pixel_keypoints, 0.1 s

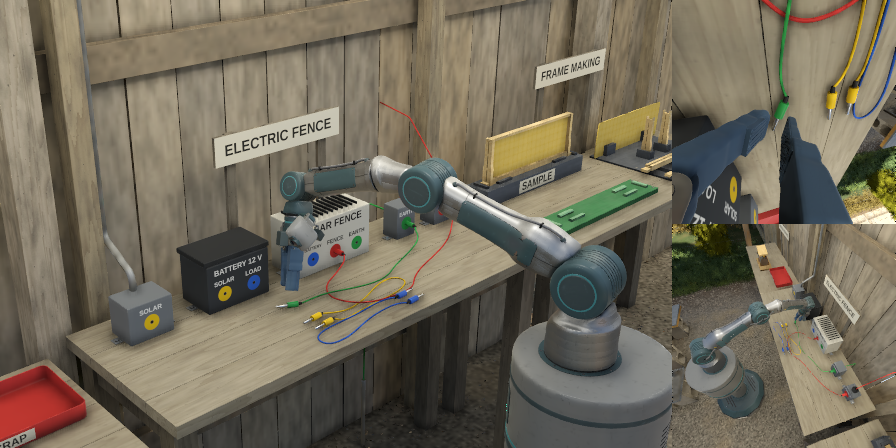R -112 154 2266, -9 100 4, 38 7 -92, 20. Base. Camera 1111, 0 -92 -40

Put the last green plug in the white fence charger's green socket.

R464530502456600501460603501 B500500500
